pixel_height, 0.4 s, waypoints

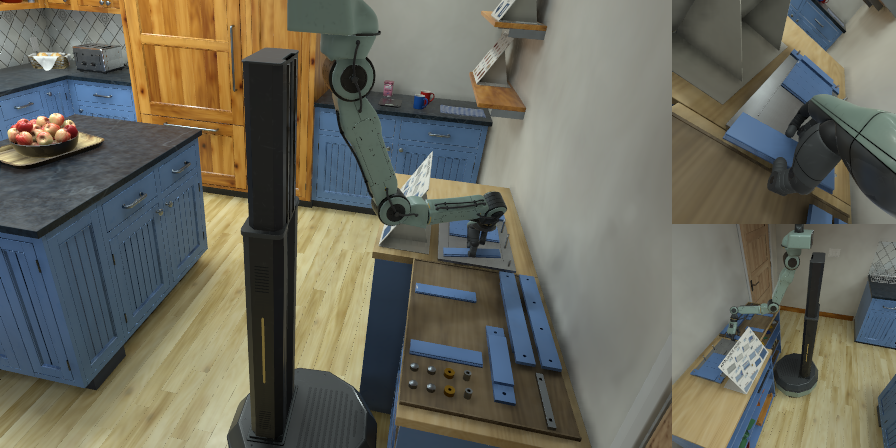R 533 854 1403, -3 99 -10, 21 10 97, 25, tips 22 25 130, 22 85 130, 8 54 76, -14 52 67. Base. Camera 912, 3 48 88, 100 -6 0

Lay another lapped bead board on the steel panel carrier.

R473239049500500499485t501508497i501491498m500499500r500500500 B500500500
